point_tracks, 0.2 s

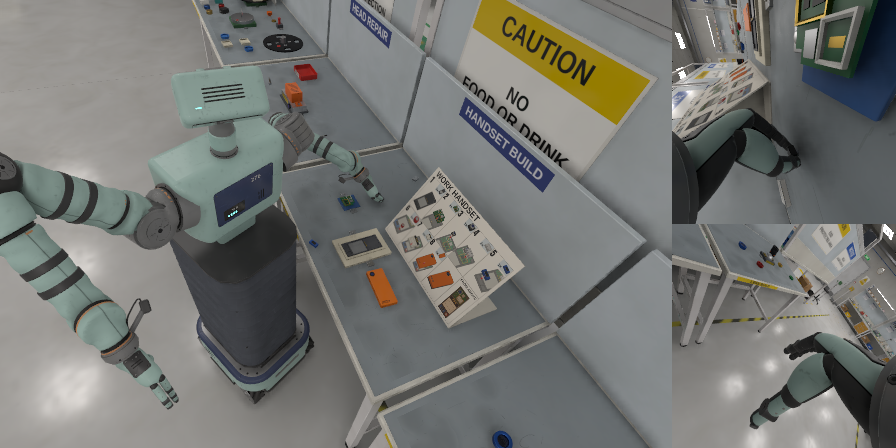R -369 333 778, -8 65 75, 74 55 -40, 81, tips 13 -10 103, 18 89 104, 3 90 105. L 177 -102 1471, 59 32 74, -36 -72 59, 4, tips 12 -26 105, 13 -49 106, 5 -37 58. Base. Camera 1041, 8 -65 -75
0: (140.4, 360.9, 0.687)
1: (145.8, 365.4, 0.798)
2: (172.0, 400.0, 0.758)
3: (0.013, -0.010, 0.103)
4: (0.018, 0.089, 0.104)
5: (0.003, 0.090, 0.105)
10: (363.5, 185.4, 1.382)
11: (378.3, 195.2, 1.478)
12: (380.9, 199.3, 1.464)
13: (0.012, -0.026, 0.105)
14: (0.013, -0.049, 0.106)
15: (0.005, -0.037, 0.058)
base: (0.000, 0.000, 0.000)

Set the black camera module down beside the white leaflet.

0: (140.4, 360.9, 0.687)
1: (145.7, 365.5, 0.798)
2: (172.0, 400.0, 0.758)
10: (367.6, 183.2, 1.372)
11: (379.9, 194.7, 1.472)
12: (382.3, 198.2, 1.460)
13: (0.014, -0.032, 0.103)
14: (0.014, -0.045, 0.104)
